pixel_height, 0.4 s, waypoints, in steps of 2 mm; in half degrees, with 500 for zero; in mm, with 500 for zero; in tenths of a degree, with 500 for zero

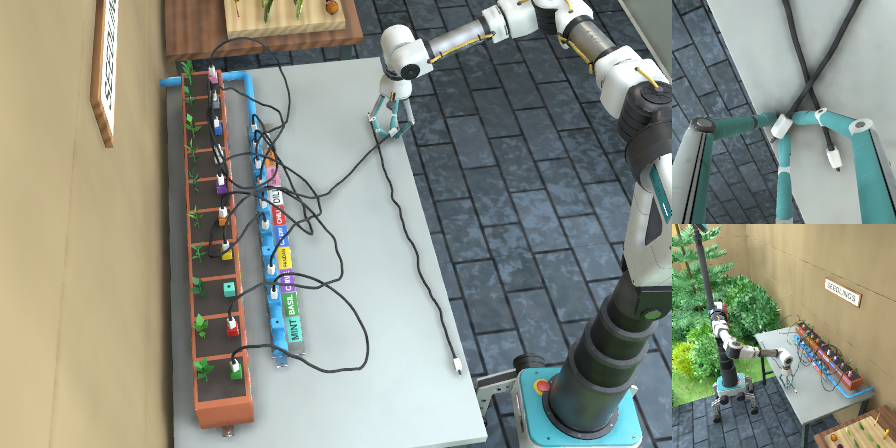R 151 1480 1493, 0 100 0, -75 0 66, 21, tips 0 -16 200, 15 9 200, -14 9 200. Base. Camera 2294, 0 78 62, 100 0 0

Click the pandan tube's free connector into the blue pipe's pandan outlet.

R391131407500500500491t500528488i467481484m530481485 B500500500
